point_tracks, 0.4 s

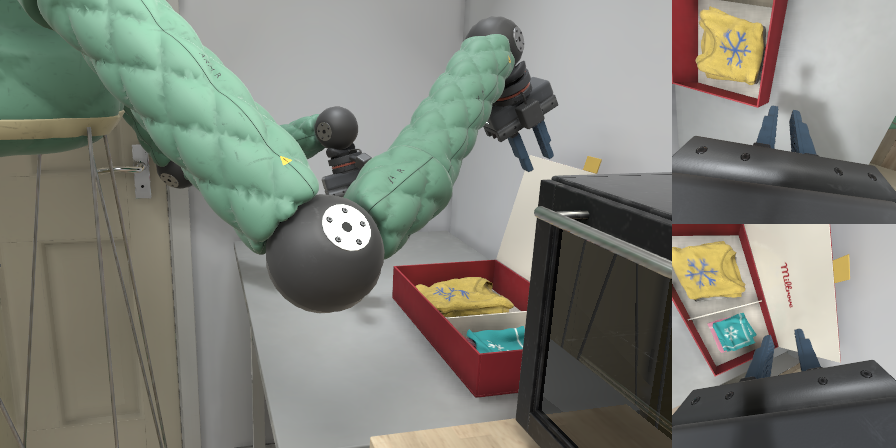R 336 -112 1007, 47 76 46, 84 -54 4, 30. L 58 5 1243, 27 95 13, -95 29 -14, 18. Base. Camera 506, 1 -97 -26
0: (511.7, 95.3, 0.952)
1: (523.0, 164.4, 1.006)
2: (547.8, 148.2, 1.008)
10: (347.2, 169.5, 1.227)
11: (354.1, 228.0, 1.240)
12: (371.4, 222.7, 1.245)
base: (0.000, 0.000, 0.000)

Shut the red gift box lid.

0: (523.0, 91.3, 0.985)
1: (536.4, 158.6, 1.034)
2: (560.3, 142.4, 1.036)
10: (346.8, 169.2, 1.227)
11: (353.7, 227.8, 1.240)
12: (371.0, 222.5, 1.245)
